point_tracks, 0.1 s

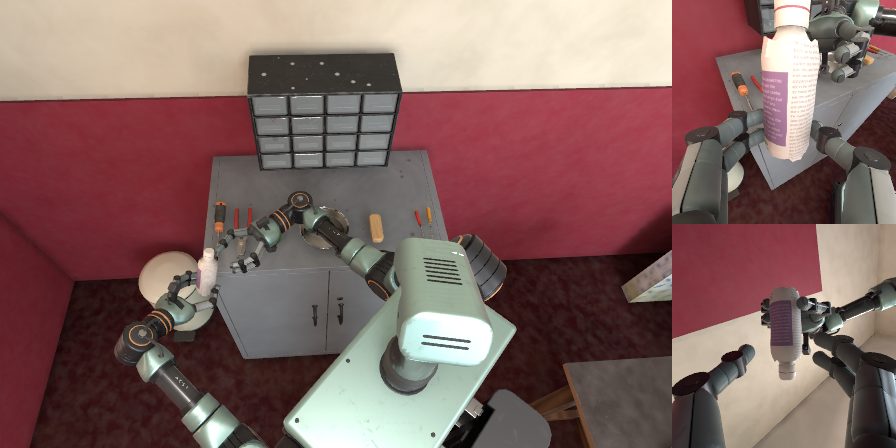R -273 83 1120, -75 55 -37, 65 54 -53, 61, tips 0 -40 146, 12 39 146, -12 39 146. L -332 150 1112, 35 -42 84, 90 40 -18, 41, tips 0 32 145, 12 -25 146, -12 -25 146. Camera 1167, 3 -54 -84
0: (265.7, 229.7, 1.164)
1: (219.1, 246.7, 1.141)
2: (236.0, 265.4, 1.098)
3: (0.000, -0.040, 0.146)
4: (0.012, 0.039, 0.146)
5: (-0.012, 0.039, 0.146)
10: (171.5, 310.4, 1.012)
11: (213.3, 287.7, 1.107)
12: (193.0, 277.4, 1.118)
13: (0.000, 0.032, 0.145)
14: (0.012, -0.025, 0.146)
15: (-0.012, -0.025, 0.146)

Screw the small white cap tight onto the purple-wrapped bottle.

0: (261.3, 233.0, 1.158)
1: (214.2, 249.7, 1.136)
2: (230.9, 268.9, 1.092)
10: (172.6, 310.8, 1.014)
11: (211.4, 285.6, 1.109)
12: (196.0, 277.9, 1.116)
13: (0.000, 0.002, 0.135)
14: (0.012, 0.000, 0.136)
15: (-0.012, 0.000, 0.136)
